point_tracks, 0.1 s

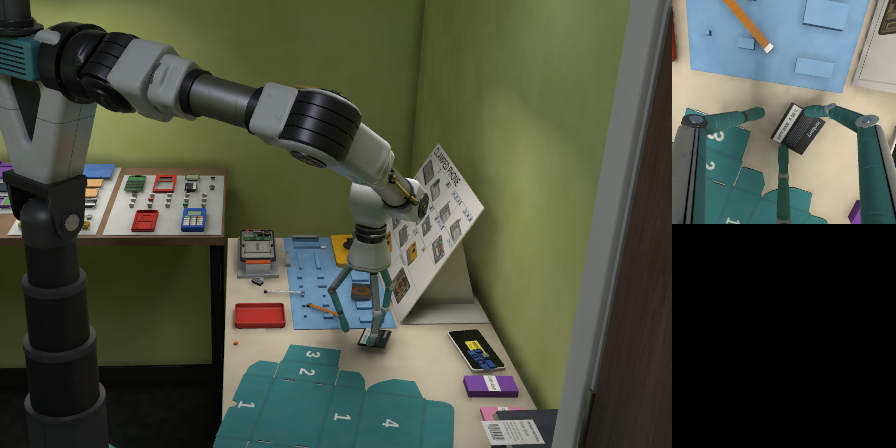R 57 212 1665, -4 92 40, 96 14 -22, 62, tips 0 -36 199, 33 18 200, -33 18 200. Base. Camera 1677, 4 -92 -39
0: (366.8, 275.6, 1.618)
1: (343.5, 325.8, 1.674)
2: (383.4, 332.7, 1.656)
3: (0.000, -0.036, 0.199)
4: (0.033, 0.018, 0.200)
5: (-0.033, 0.018, 0.200)
base: (0.000, 0.000, 0.000)

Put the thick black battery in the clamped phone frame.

0: (366.7, 274.9, 1.617)
1: (348.9, 326.1, 1.671)
2: (377.6, 331.1, 1.658)
3: (0.000, -0.027, 0.197)
4: (0.019, 0.011, 0.197)
5: (-0.020, 0.012, 0.197)
